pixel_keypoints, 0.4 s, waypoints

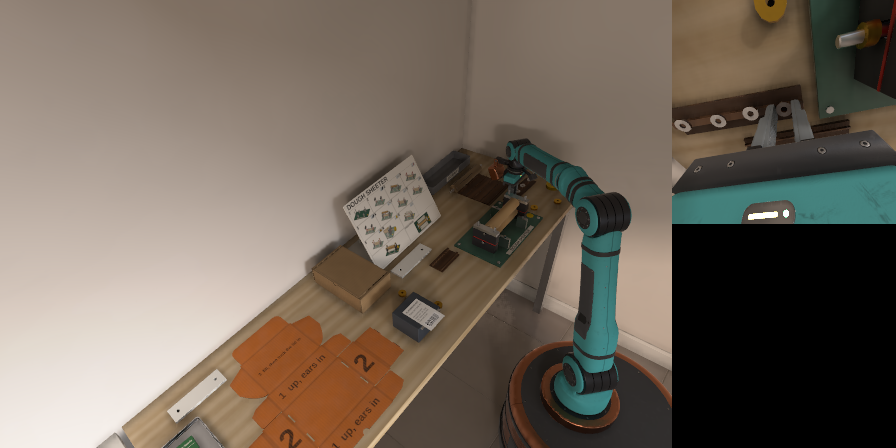R 768 -131 1925, 13 76 64, -69 53 -49, 21. Base. Camera 1269, -13 -75 -64

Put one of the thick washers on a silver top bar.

R678402452676436453672440456
